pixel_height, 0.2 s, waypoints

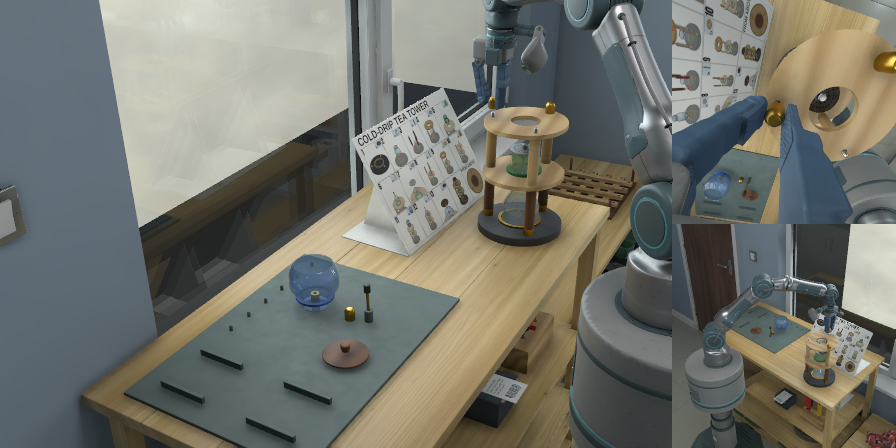R 345 632 1791, -1 100 0, 82 0 -57, 21. Base. Camera 946, -2 46 89, 100 4 0

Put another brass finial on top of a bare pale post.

R496105304500500500492 B500500500
